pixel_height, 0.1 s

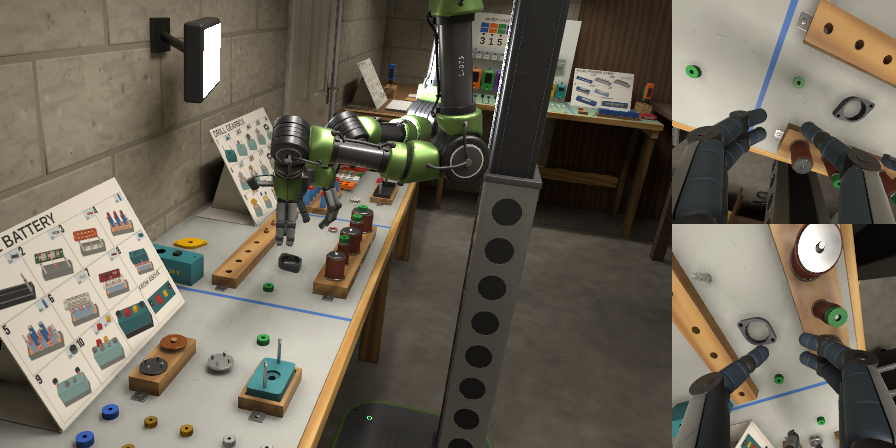R -9 512 1341, 2 100 0, 88 -1 -48, 33, tips 0 -26 145, 12 25 146, -12 24 146. L -71 496 1194, 0 100 -1, -7 1 100, 37, tips 0 28 145, 12 -27 146, -12 -27 147. Base. Camera 648, 3 36 93, 100 -8 0

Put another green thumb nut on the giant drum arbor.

R297224137500474501501t500500500i500500500m500501500 L275240153499474501499t500500500i500500500m500500500 B500500500
